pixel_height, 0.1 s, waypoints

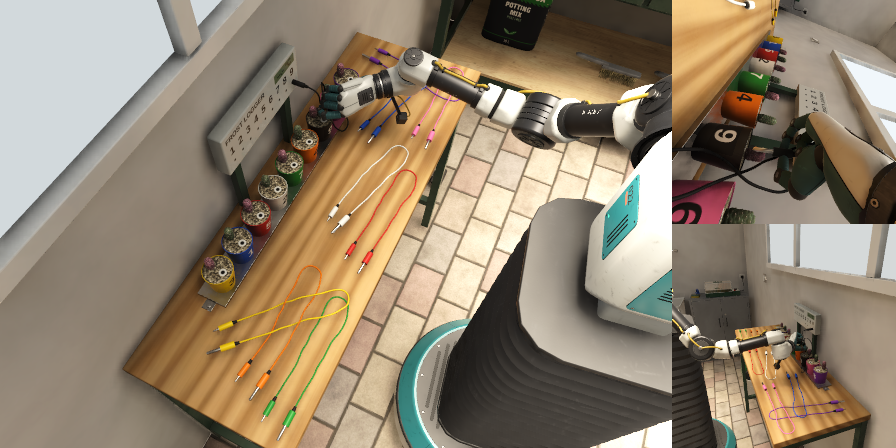R -47 938 890, -88 31 35, -43 -21 -88, 2, tips 17 34 106, 22 56 108, 6 45 63, -10 44 56, -22 42 50. Base. Camera 1064, -1 86 51, 100 1 0

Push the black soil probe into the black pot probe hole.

R319105114509500491498t502512494i499488493m500500500r500500500l500500500 B500500500
